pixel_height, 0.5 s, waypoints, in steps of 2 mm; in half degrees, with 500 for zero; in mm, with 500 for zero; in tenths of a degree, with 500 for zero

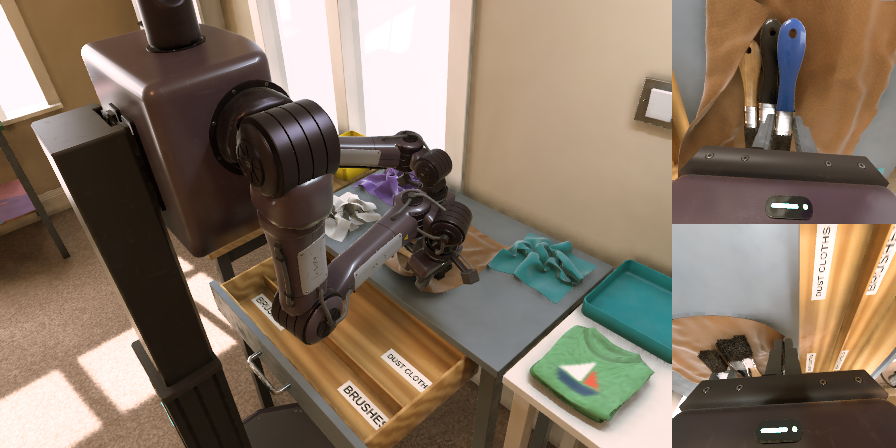R 116 750 780, -21 94 26, -79 0 -61, 2. L 163 769 945, 1 100 0, 79 -1 61, 27. Base. Camera 1613, -6 59 80, 100 10 0

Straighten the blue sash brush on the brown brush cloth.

R422281431500500500502 L424244421499499501497 B500500500
